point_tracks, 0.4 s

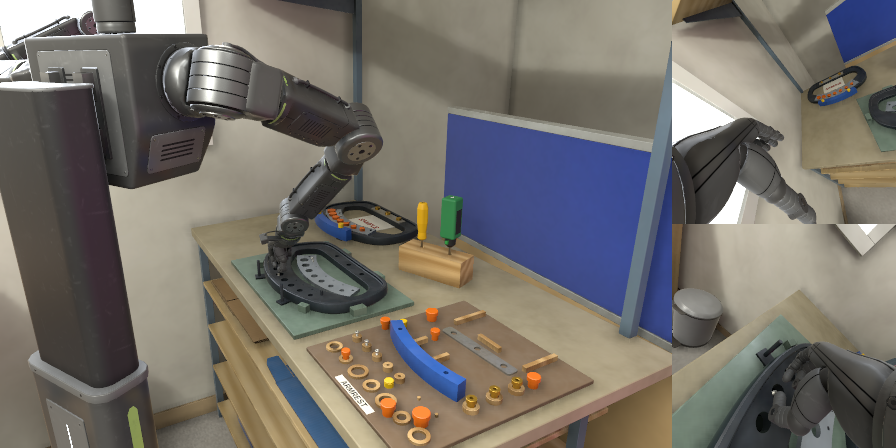R -151 121 1365, 2 94 33, -46 -28 84, 7, tips 14 25 91, 15 53 91, 5 37 63, -8 34 56, -18 33 50. L -520 -347 1383, 3 94 33, -54 30 -79, 81, tips 13 10 103, 18 -89 104, 3 -90 105, -11 -90 102, -24 -88 86. Base. Camera 609, -2 -94 -33
0: (274.6, 225.9, 1.325)
1: (279.4, 270.9, 1.354)
2: (275.6, 267.3, 1.376)
3: (0.014, 0.025, 0.091)
4: (0.015, 0.053, 0.091)
5: (0.005, 0.037, 0.063)
6: (-0.008, 0.034, 0.056)
7: (-0.018, 0.033, 0.050)
10: (131.7, 44.2, 1.343)
11: (122.5, 93.9, 1.343)
12: (154.2, 90.2, 1.422)
13: (0.013, 0.010, 0.103)
14: (0.018, -0.089, 0.104)
15: (0.003, -0.090, 0.105)
16: (-0.011, -0.090, 0.102)
17: (-0.024, -0.088, 0.086)
base: (0.000, 0.000, 0.000)

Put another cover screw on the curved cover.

0: (274.9, 227.7, 1.327)
1: (279.7, 272.6, 1.355)
2: (275.9, 268.9, 1.378)
3: (0.014, 0.025, 0.090)
6: (-0.009, 0.034, 0.056)
7: (-0.018, 0.033, 0.051)
10: (131.7, 44.2, 1.343)
11: (122.5, 93.9, 1.343)
12: (154.2, 90.2, 1.423)
